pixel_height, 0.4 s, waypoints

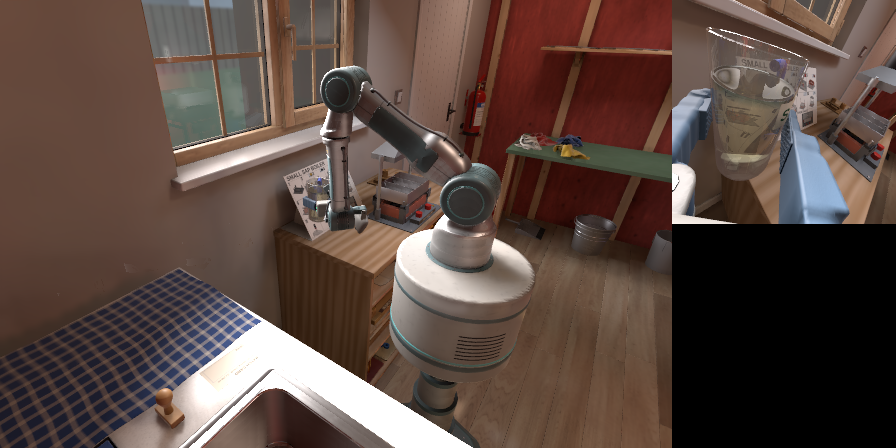R -23 564 1223, -17 19 97, 98 0 17, 77. Base. Camera 822, 0 48 88, 100 -1 0

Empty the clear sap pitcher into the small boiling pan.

R361193256500531500490 B500500500
